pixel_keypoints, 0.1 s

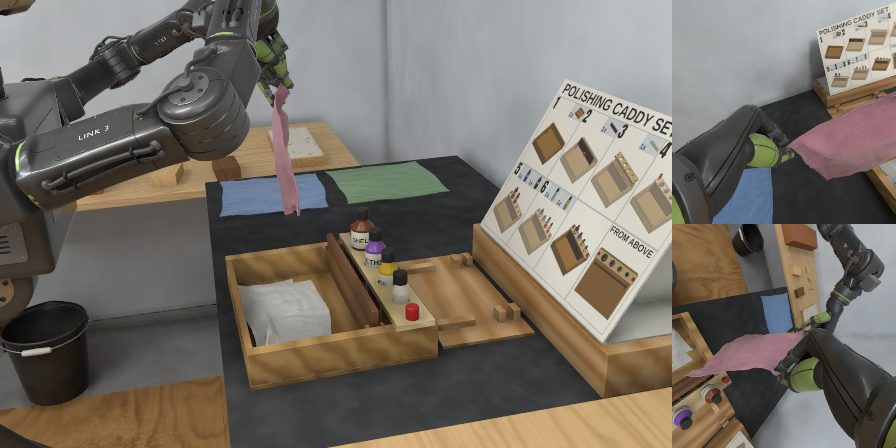R -90 -236 1173, 53 72 44, -52 -13 84, 0, tips 10 41 124, 20 46 124, 6 45 63, -10 43 56, -22 42 51. L -115 -248 1379, 27 96 6, -94 28 -21, 0, tips 15 -37 126, 16 -52 126, 6 -45 63, -10 -43 56, -22 -42 51. Base. Camera 591, -5 -92 -39

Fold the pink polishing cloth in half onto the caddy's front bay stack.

R405207499451297498443297501t507511496i500491496m500500500r500500500l500500500 L423214492434306498444302497t501483494i502513495m500501501r500500500l500500500 B500500500
